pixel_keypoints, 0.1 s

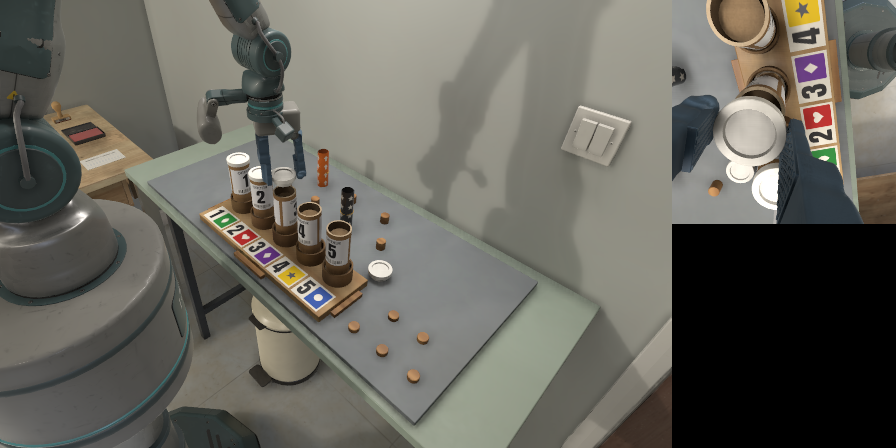R -132 -97 850, -3 77 63, -96 16 -25, 50. Base. Camera 667, 3 -77 -63

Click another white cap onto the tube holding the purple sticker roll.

R430349503449428500420434503 B500500500
